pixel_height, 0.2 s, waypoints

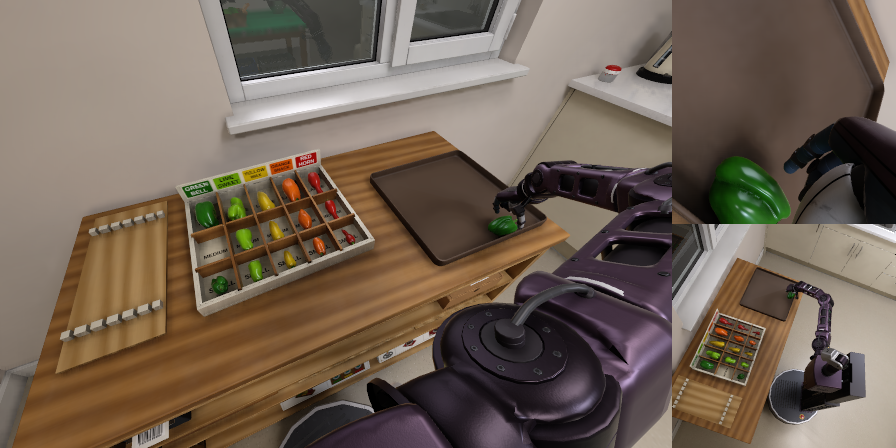R 470 520 478, 38 92 -13, -28 24 93, 45, tips 13 0 104, 12 78 106, 5 36 62, -8 34 55, -18 33 50. Base. Head -34 49. Camera 582, 0 75 66, 100 0 0

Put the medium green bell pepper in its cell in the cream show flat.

R503221042500500500499i500500500m500500500r500500500l500500500 B500500500
